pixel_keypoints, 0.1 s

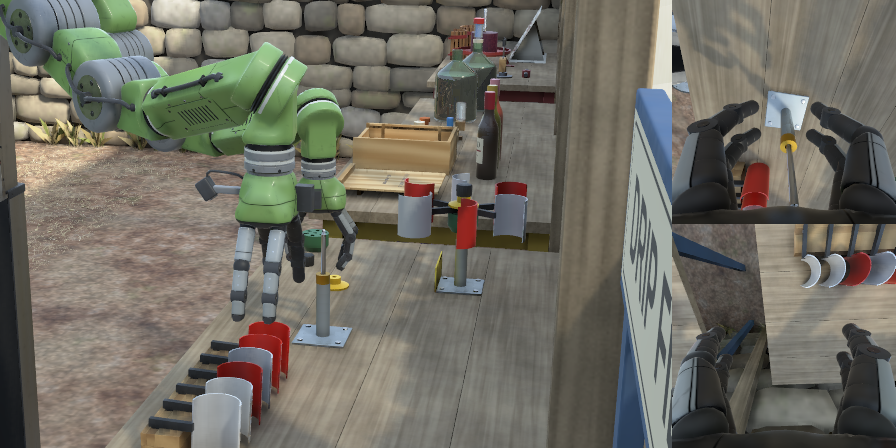R -80 80 1357, -1 96 28, 20 -27 94, 126, tips 18 -74 147, 18 74 147, -18 74 147, -18 -74 147. L -27 61 1951, 1 96 27, 100 0 -6, 57, tips 18 37 147, 18 -36 147, -18 -36 147, -18 36 147. Base. Camera 718, 1 -96 -27

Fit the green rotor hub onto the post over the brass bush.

R433454500417627500448569500 L482445528506542527459542527t500503500i500496500m500496500r500504500 B500500500
